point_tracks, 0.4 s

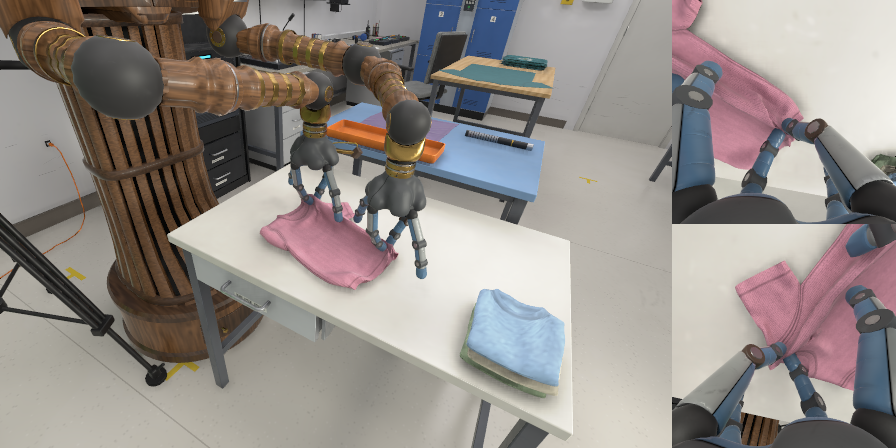R -63 -74 947, -6 82 56, -80 30 -52, 0, tips 0 -8 180, 115 0 177, 0 11 180, -116 0 177. L 118 43 798, -6 82 56, 84 -26 47, 0, tips 0 9 180, 116 0 177, 0 -11 180, -116 0 177. Base. Camera 1231, 6 -82 -57
0: (313.2, 155.8, 0.879)
1: (315.4, 195.3, 0.952)
2: (309.4, 197.2, 0.942)
3: (0.000, -0.008, 0.180)
4: (0.115, 0.000, 0.177)
5: (0.000, 0.011, 0.180)
6: (-0.116, 0.000, 0.177)
10: (393.6, 196.8, 0.730)
11: (388.8, 240.1, 0.802)
12: (382.1, 242.6, 0.793)
13: (0.000, 0.009, 0.180)
14: (0.116, 0.000, 0.177)
15: (0.000, -0.011, 0.180)
16: (-0.116, 0.000, 0.177)
base: (0.000, 0.000, 0.000)

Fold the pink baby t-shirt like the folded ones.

0: (313.4, 138.0, 0.853)
1: (315.5, 180.0, 0.926)
2: (309.3, 181.8, 0.915)
3: (0.000, 0.022, 0.159)
5: (0.000, -0.030, 0.149)
6: (-0.115, 0.000, 0.177)
10: (397.4, 176.7, 0.702)
11: (392.1, 223.4, 0.774)
12: (385.2, 225.8, 0.765)
13: (0.000, -0.019, 0.160)
14: (0.117, 0.000, 0.177)
15: (0.000, 0.029, 0.149)
